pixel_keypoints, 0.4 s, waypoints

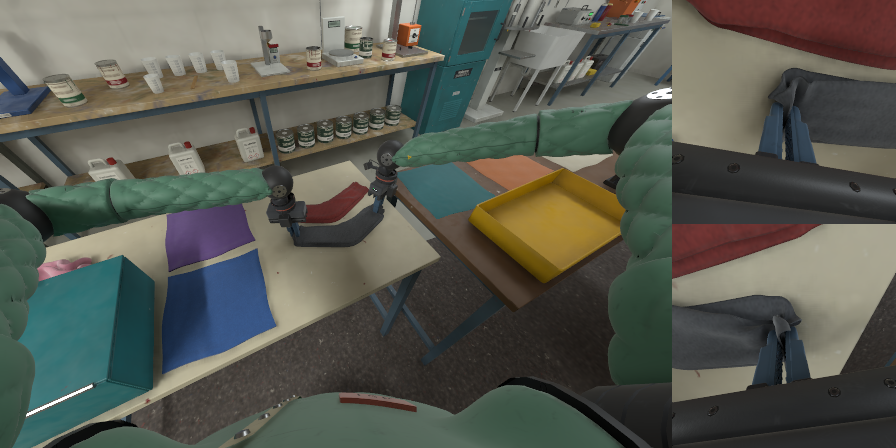R 150 -57 857, -9 74 67, 63 -48 62, 6. L -136 29 777, 11 67 74, 99 -4 -11, 5. Base. Head -5 48. Camera 620, 0 -67 -75

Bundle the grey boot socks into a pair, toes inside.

R549430502539474499542473492 L453463467463503473459504471 B500500500
